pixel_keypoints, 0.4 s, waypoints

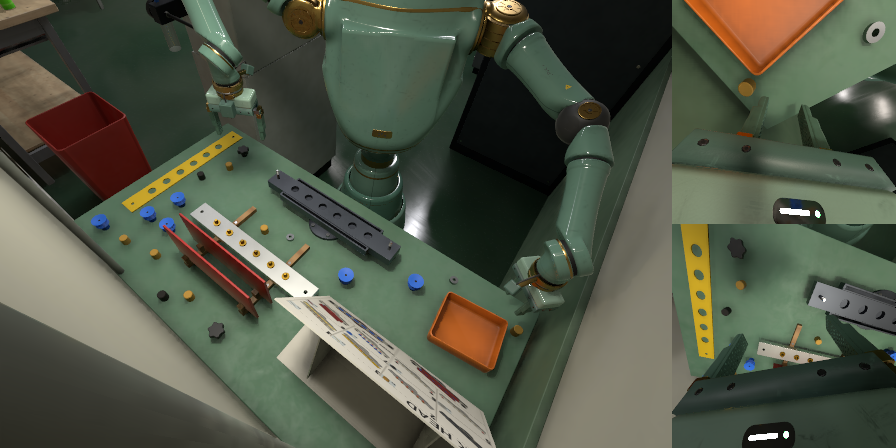R -256 -248 899, -2 58 81, 99 14 -8, 110. L 433 185 803, -3 58 81, -11 -81 58, 42. Base. Camera 1657, 2 -58 -81

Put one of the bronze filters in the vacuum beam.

R394302500 L705579474682600472687637466 B500500500
